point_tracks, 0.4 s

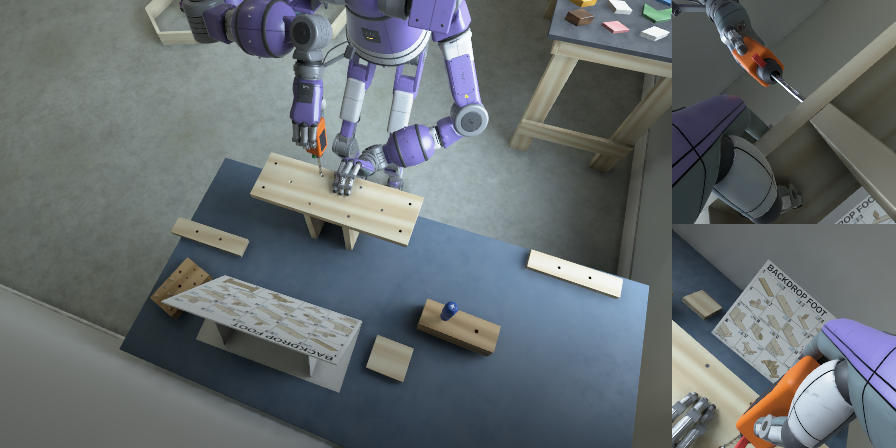R -47 -207 1008, 6 44 90, -21 88 -42, 33, tips 23 24 124, 15 73 125, 3 70 125, -12 70 121. L 9 -86 1161, -37 85 -37, 23 47 85, 12, tips 16 -32 124, 22 -60 125, 5 -58 125, -13 -55 121. Base. Camera 1194, -8 -41 -91
0: (309.0, 97.7, 0.901)
1: (317.3, 124.7, 1.019)
2: (312.1, 143.0, 0.997)
3: (0.023, 0.024, 0.124)
4: (0.015, 0.073, 0.125)
5: (0.003, 0.070, 0.125)
6: (-0.012, 0.070, 0.121)
10: (354.5, 155.1, 1.205)
11: (339.9, 194.0, 1.174)
12: (337.2, 187.6, 1.147)
13: (0.016, -0.032, 0.124)
14: (0.022, -0.060, 0.125)
15: (0.005, -0.058, 0.125)
16: (-0.013, -0.055, 0.121)
base: (0.000, 0.000, 0.000)

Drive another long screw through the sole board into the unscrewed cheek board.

0: (309.2, 102.2, 0.912)
1: (316.5, 130.1, 1.029)
2: (312.8, 143.4, 1.013)
3: (0.023, 0.073, 0.096)
4: (0.021, 0.038, 0.112)
5: (0.005, 0.053, 0.118)
10: (354.6, 154.8, 1.204)
11: (339.3, 192.4, 1.167)
12: (337.7, 188.3, 1.150)
13: (0.018, -0.081, 0.093)
14: (0.020, -0.032, 0.110)
15: (0.005, -0.045, 0.119)
16: (-0.012, -0.047, 0.118)
